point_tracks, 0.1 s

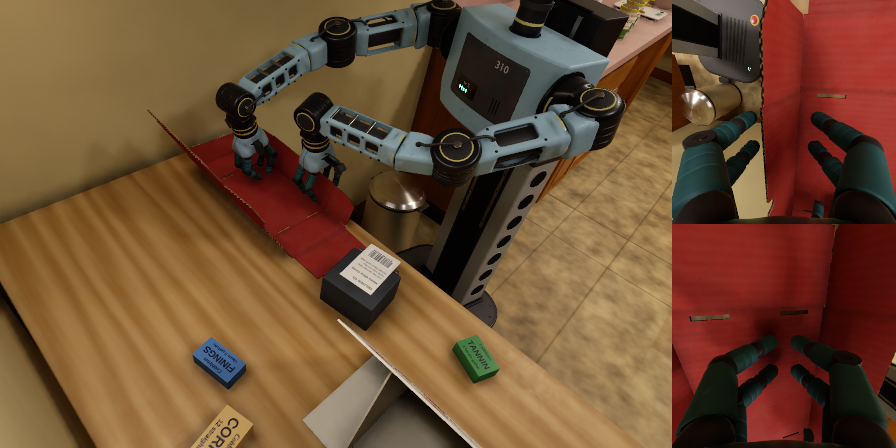R -201 -145 1163, 9 57 82, 74 -59 33, 13, tips 19 -15 131, 19 15 131, -19 15 131, -19 -15 131. L -41 -97 1113, 2 62 78, -74 53 -41, 55, tips 18 35 131, 19 -36 131, -19 -36 131, -19 36 131. Base. Camera 1541, 11 -71 -70
0: (246.5, 133.9, 1.064)
1: (252.9, 171.0, 1.157)
2: (263.1, 164.0, 1.168)
3: (0.019, -0.015, 0.131)
4: (0.019, 0.015, 0.131)
5: (-0.019, 0.015, 0.131)
6: (-0.019, -0.015, 0.131)
10: (315.9, 148.2, 1.019)
11: (307.0, 192.0, 1.098)
12: (329.8, 177.0, 1.128)
13: (0.018, 0.035, 0.131)
14: (0.019, -0.036, 0.131)
15: (-0.019, -0.036, 0.131)
16: (-0.019, 0.036, 0.131)
base: (0.000, 0.000, 0.000)

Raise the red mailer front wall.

0: (254.5, 132.1, 1.086)
1: (263.1, 166.9, 1.182)
2: (272.7, 159.4, 1.191)
5: (-0.019, 0.016, 0.131)
10: (320.6, 153.2, 1.043)
11: (311.1, 195.8, 1.121)
12: (333.4, 181.1, 1.152)
15: (-0.019, -0.035, 0.131)
